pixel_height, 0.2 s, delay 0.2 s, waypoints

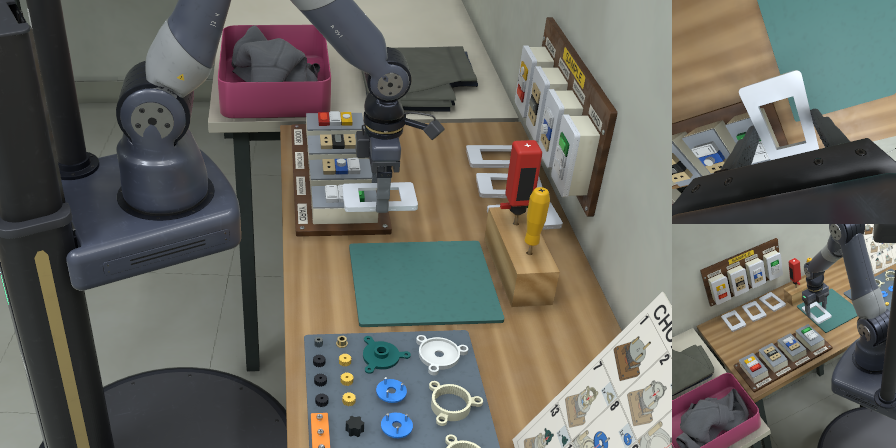R 91 834 1276, -1 100 0, 5 0 -100, 75. Base. Camera 943, 1 58 82, 100 -2 0

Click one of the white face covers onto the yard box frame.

R345173099501503501490 B500500500
